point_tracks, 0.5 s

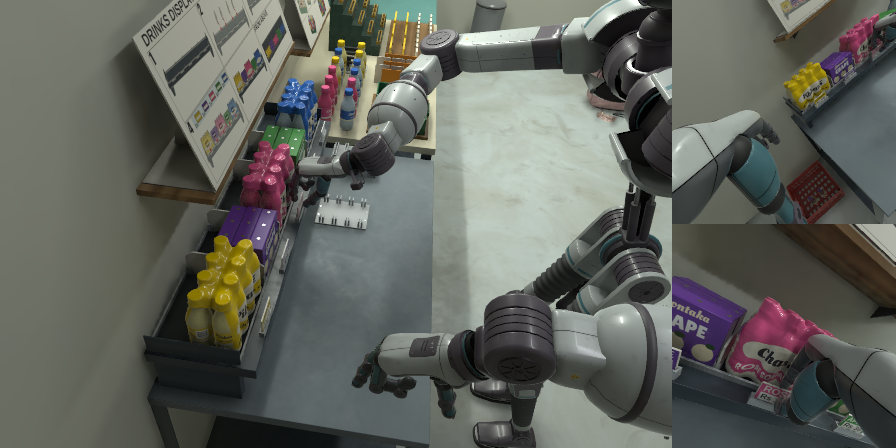R -94 -69 1440, -37 66 65, -88 -48 0, 4, tips 21 41 153, 24 75 155, 9 54 90. L 103 262 813, -5 75 66, 95 24 -20, 85, tips 21 14 152, 22 -130 152, 9 -54 93. Base. Camera 1089, 5 -74 -67
0: (315.7, 165.4, 1.361)
1: (304.4, 199.7, 1.440)
2: (296.8, 195.5, 1.440)
3: (0.021, 0.041, 0.153)
4: (0.024, 0.075, 0.155)
5: (0.009, 0.054, 0.090)
10: (413.2, 346.4, 0.734)
11: (435.4, 403.7, 0.802)
12: (368.9, 382.5, 0.824)
13: (0.021, 0.014, 0.152)
14: (0.022, -0.130, 0.152)
15: (0.009, -0.054, 0.093)
base: (0.000, 0.000, 0.000)

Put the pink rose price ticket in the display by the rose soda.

0: (316.7, 160.6, 1.351)
1: (305.3, 195.4, 1.429)
2: (297.6, 191.2, 1.429)
5: (0.009, 0.055, 0.092)
10: (413.2, 346.5, 0.734)
11: (435.4, 403.7, 0.802)
12: (368.8, 382.6, 0.824)
13: (0.022, 0.014, 0.152)
15: (0.009, -0.055, 0.092)
